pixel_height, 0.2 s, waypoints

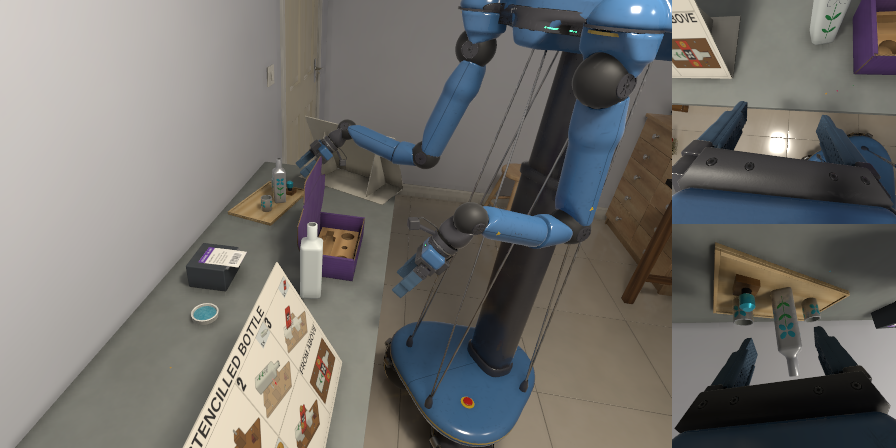R -97 635 1479, -73 65 -20, 26 0 -96, 78. L 193 632 808, -59 81 -1, 26 20 95, 94. Base. Camera 773, 3 51 86, 100 -5 0

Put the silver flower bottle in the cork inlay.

R300168135500499500500 L401280141 B500501500
